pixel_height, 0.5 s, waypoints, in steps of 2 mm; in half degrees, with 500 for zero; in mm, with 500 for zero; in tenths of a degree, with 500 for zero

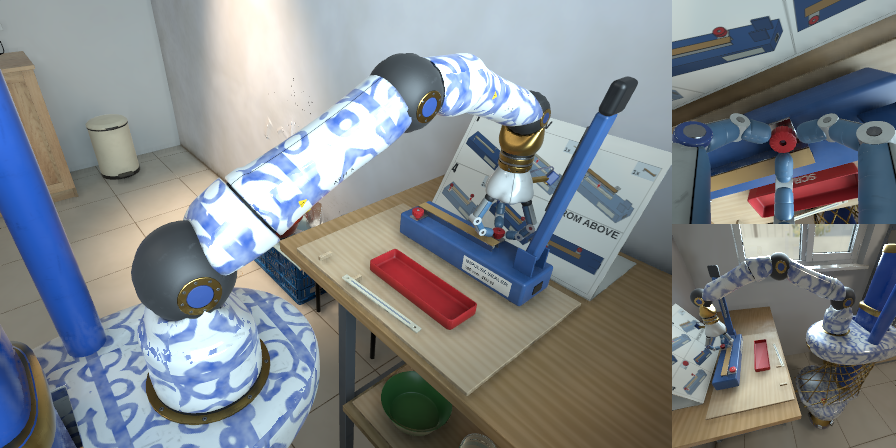R 325 511 761, -1 100 0, -26 0 -97, 29, tips 0 -22 132, 19 11 132, -20 11 133. Base. Camera 1355, 0 54 84, 100 1 0

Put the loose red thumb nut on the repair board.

R497233422500499500489t500506500i496498500m506497500 B500500500
